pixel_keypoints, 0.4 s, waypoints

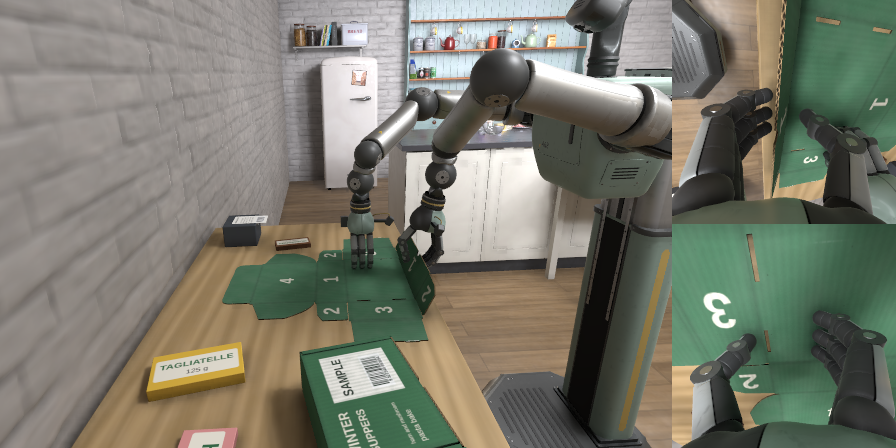R 73 100 1260, 2 94 33, 4 33 -94, 66, tips 0 -42 145, 23 40 147, 0 41 147, -23 41 146. L 217 92 1132, -19 93 32, -98 -17 -10, 31, tips 0 28 145, 23 -21 147, 0 -21 147, -23 -21 147. Base. Camera 541, -3 -94 -34

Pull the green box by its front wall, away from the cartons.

R524496502522542506526562500t500498500i500507501m500500500r500500500 L591489500572548501585552499t500491500i500508500m500508500r500509500 B500500500
